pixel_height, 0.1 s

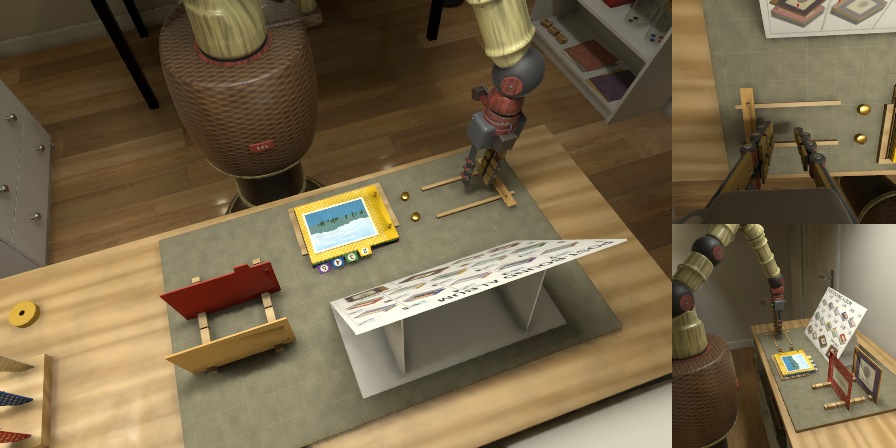R 284 759 583, 0 100 0, -95 0 -32, 34. Base. Camera 831, -3 85 52, 100 4 0

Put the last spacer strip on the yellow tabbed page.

R496169071500500499500 B500500500
